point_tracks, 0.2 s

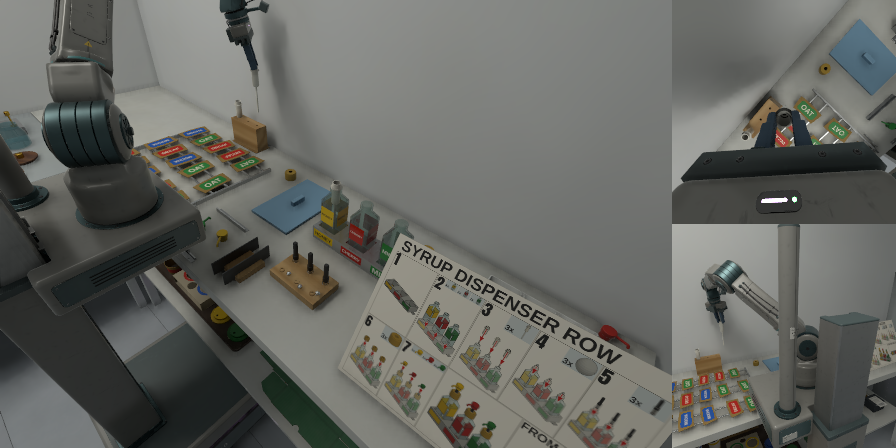R -266 -517 1082, 20 73 65, 10 65 -76, 21. Base. Camera 648, 6 -76 -64
0: (238.5, 21.7, 1.004)
1: (253.3, 61.6, 1.098)
2: (252.2, 65.2, 1.066)
base: (0.000, 0.000, 0.000)

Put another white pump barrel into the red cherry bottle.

0: (245.2, 22.7, 0.967)
1: (259.7, 64.8, 1.053)
2: (259.2, 66.7, 1.038)
